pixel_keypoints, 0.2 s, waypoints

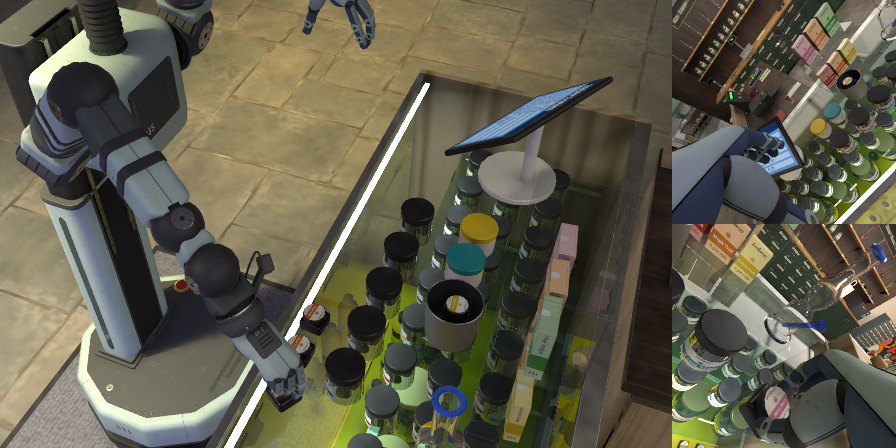R -72 223 1017, 4 72 70, 73 46 -51, 20, tips 12 16 104, 12 62 105, 5 37 56, -8 34 51. L 0 -301 1161, 0 69 72, -93 -27 26, 81, tips 13 10 103, 18 -89 104, 3 -89 105, -11 -90 102. Camera 975, 0 -69 -72

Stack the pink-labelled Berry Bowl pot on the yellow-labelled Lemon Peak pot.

R456616482458692480471708487t501512498i501489498m500500498r500500499 L499125500470208500528227500
